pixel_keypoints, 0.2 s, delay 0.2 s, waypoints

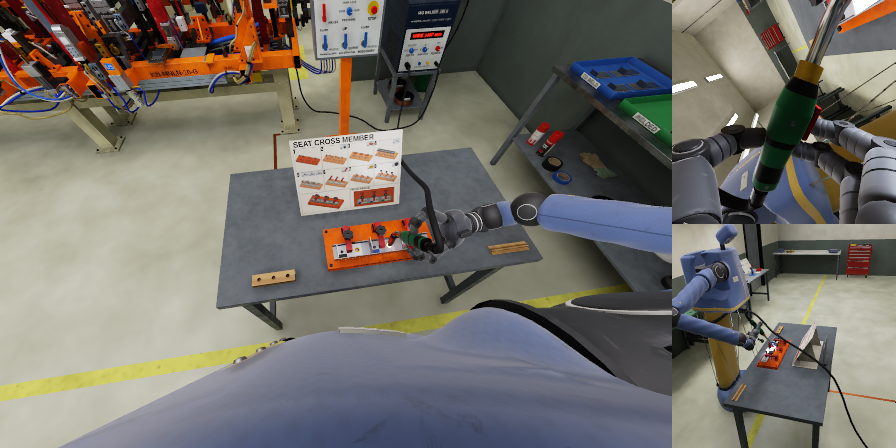R 207 49 668, -95 27 -17, 18 89 41, 36, tips 0 -31 158, 15 38 162, -15 18 161. Base. Head -8 58. Camera 843, -1 -53 -85

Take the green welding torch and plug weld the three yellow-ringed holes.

R611506497573514502574534494t500512496i500486495m500486494 B500500500 E504498
